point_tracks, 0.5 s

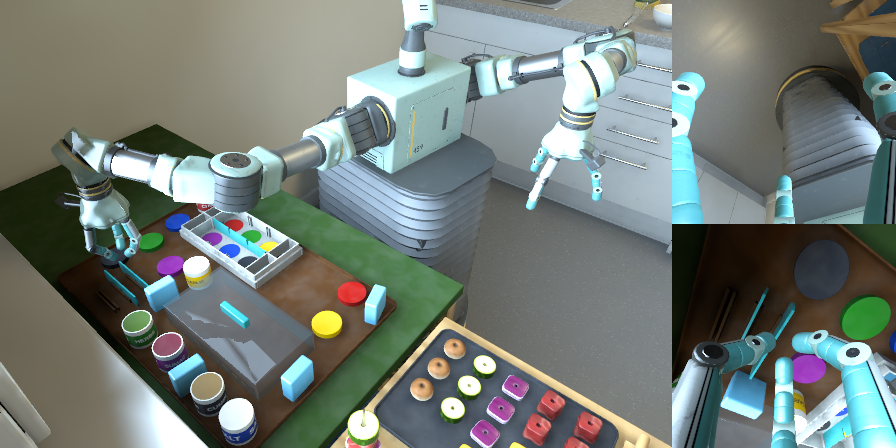R -454 55 1033, 2 77 63, 66 -49 57, 18, tips 0 -17 147, 15 9 146, -14 9 146. L 457 -76 1027, 2 77 64, -77 42 -48, 142, tips 0 82 147, 71 -41 147, -71 -41 147. Base. Camera 1547, -2 -77 -63
0: (101.1, 203.6, 0.957)
1: (111.2, 253.9, 1.022)
2: (127.8, 244.4, 1.044)
3: (0.000, -0.017, 0.147)
4: (0.015, 0.009, 0.146)
5: (-0.014, 0.009, 0.146)
10: (569.6, 135.8, 0.950)
11: (531.2, 202.0, 0.987)
12: (574.1, 172.2, 1.066)
13: (0.000, 0.082, 0.147)
14: (0.071, -0.041, 0.147)
15: (-0.071, -0.041, 0.147)
base: (0.000, 0.000, 0.000)

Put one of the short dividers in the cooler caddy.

0: (108.6, 222.1, 0.986)
1: (117.9, 269.8, 1.051)
2: (134.0, 260.3, 1.073)
3: (0.000, -0.018, 0.147)
10: (569.5, 135.8, 0.950)
11: (531.1, 202.0, 0.987)
12: (574.0, 172.3, 1.066)
